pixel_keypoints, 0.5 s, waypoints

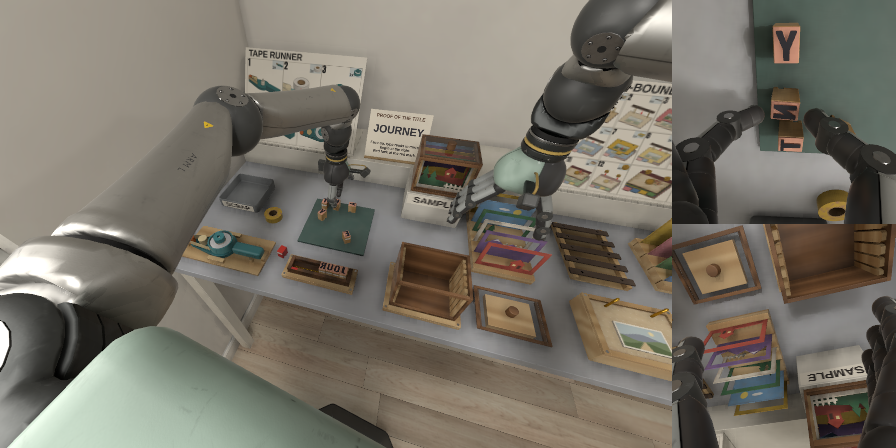R 298 -7 486, 0 67 74, -91 -30 27, 126, tips 0 -75 145, 23 74 147, 0 74 147, -23 74 147. L 2 -83 831, 0 65 76, -30 72 -62, 31, tips 0 25 145, 23 -101 131, 0 -24 147, -23 -101 130. Base. Camera 617, 0 -67 -75

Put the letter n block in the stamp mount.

R693413500702511501617476500 L500420513497471516501458507t500494500i500498498m500505500r500498499 B500500500
